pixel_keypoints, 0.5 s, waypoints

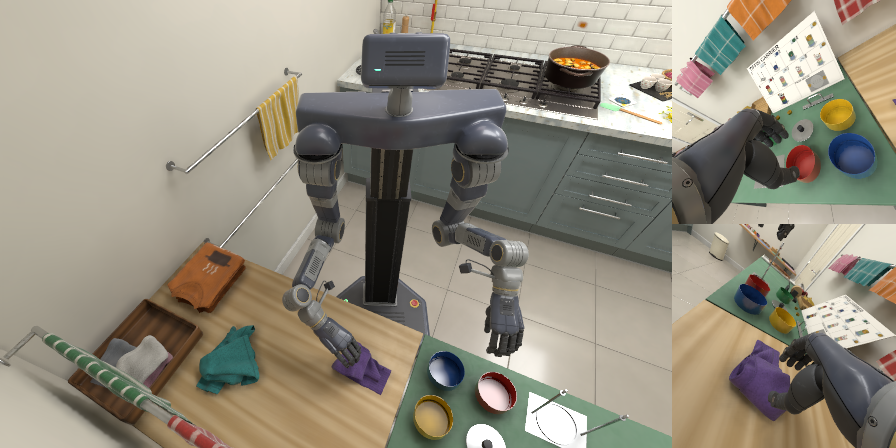R 36 387 1039, 26 75 60, 74 24 -62, 50, tips 15 14 124, 21 79 126, 4 79 126, -12 79 121, -28 81 109. L 407 305 897, 2 78 62, 16 -61 77, 47, tips 15 -16 125, 21 -78 125, 4 -78 125, -13 -78 122, -28 -80 109. Base. Camera 1899, -6 -66 -75

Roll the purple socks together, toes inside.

R495653549501683538517699525t500500500i500500500m500500500r500500500l500500500 L664628500649656497654685504t500501500i500500500m500500500r500501499l499501500 B500500500
